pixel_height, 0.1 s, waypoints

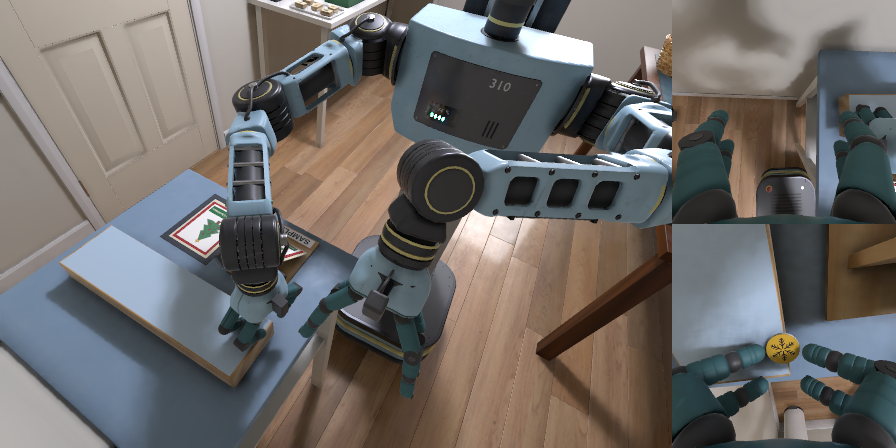R -76 563 263, 0 100 0, 60 0 80, 31, tips 19 -24 109, 19 24 109, -19 24 110, -19 -23 109. L 66 403 160, -22 89 -40, -87 0 49, 112, tips 19 66 131, 19 -66 131, -19 -66 131, -19 67 131. Base. Camera 605, 7 75 66, 100 -9 0

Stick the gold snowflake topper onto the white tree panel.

R263320041500501500499t500501500i500500501m500500500r500499501 L360346202501501499500t500501500r500500500 B500500500
